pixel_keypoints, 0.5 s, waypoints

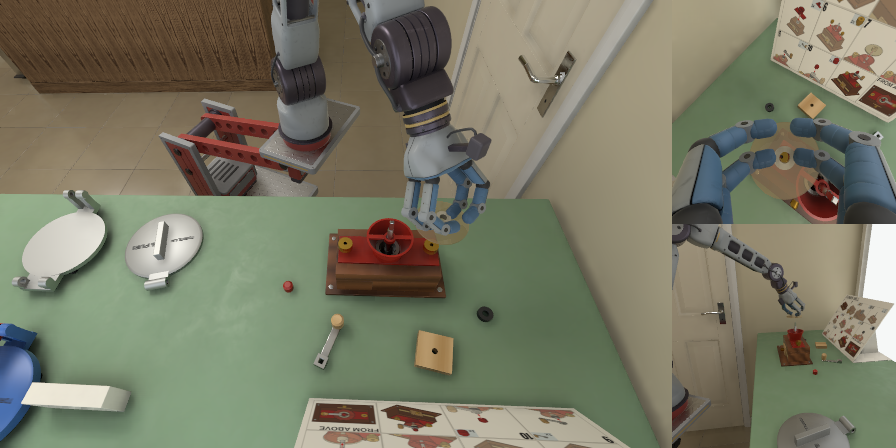R 178 2 477, 34 88 34, -85 44 -29, 12, tips 18 -14 131, 18 14 131, -18 17 132, -18 -17 131. Camera 593, -4 -58 -81

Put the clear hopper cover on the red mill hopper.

R544381513574487511559499513t500500501i500500501m500484492r500514493
